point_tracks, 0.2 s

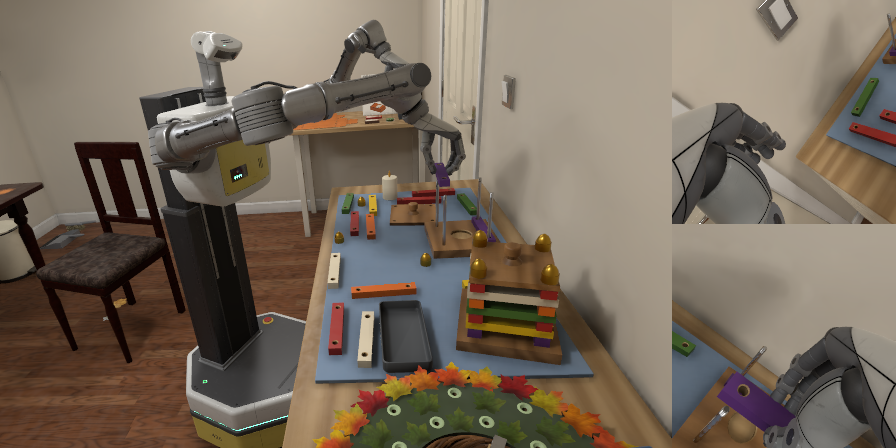R 263 -140 1080, 8 90 42, 100 -6 -7, 19, tips 16 33 134, 25 68 135, 6 67 135, -12 66 131. L 225 -464 1541, 8 91 42, -88 -13 46, 104, tips 9 10 133, 25 -112 135, 7 -113 135, -11 -113 131. Base. Camera 558, -8 -91 -42
0: (441.1, 118.7, 1.029)
1: (432.4, 167.5, 1.081)
2: (448.1, 166.4, 1.078)
3: (0.016, 0.033, 0.134)
4: (0.025, 0.068, 0.135)
5: (0.006, 0.067, 0.135)
6: (-0.012, 0.066, 0.131)
10: (397.2, 57.5, 1.491)
11: (381.9, 93.3, 1.570)
12: (414.6, 93.2, 1.513)
13: (0.009, 0.010, 0.133)
14: (0.025, -0.112, 0.135)
15: (0.007, -0.113, 0.135)
16: (-0.011, -0.113, 0.131)
base: (0.000, 0.000, 0.000)

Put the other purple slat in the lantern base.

0: (440.9, 120.4, 1.031)
1: (435.1, 168.8, 1.082)
2: (444.7, 168.1, 1.081)
3: (0.017, 0.053, 0.127)
4: (0.023, 0.057, 0.131)
5: (0.007, 0.062, 0.132)
6: (-0.011, 0.063, 0.130)
10: (397.2, 57.4, 1.491)
11: (381.8, 93.3, 1.569)
12: (414.6, 93.1, 1.512)
base: (0.000, 0.000, 0.001)
